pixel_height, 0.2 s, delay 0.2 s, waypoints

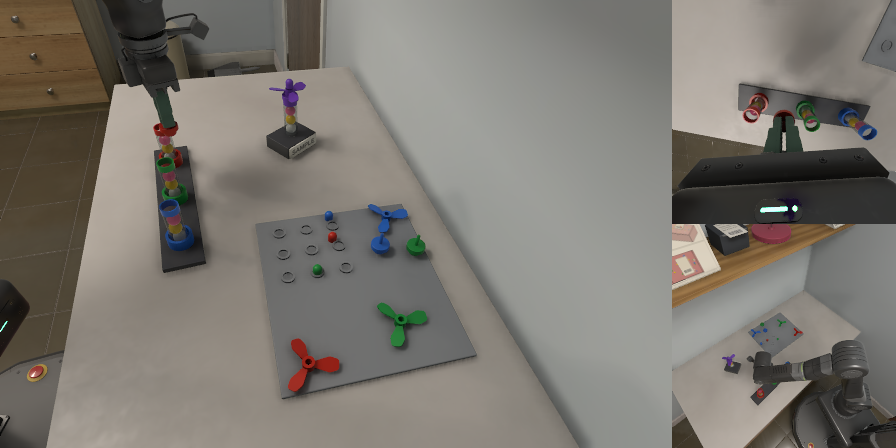R -283 423 651, 0 100 0, 55 0 -83, 5. Base. Camera 573, 3 72 69, 100 -5 0

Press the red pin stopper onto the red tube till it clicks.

R155107140501500500495 B501499500
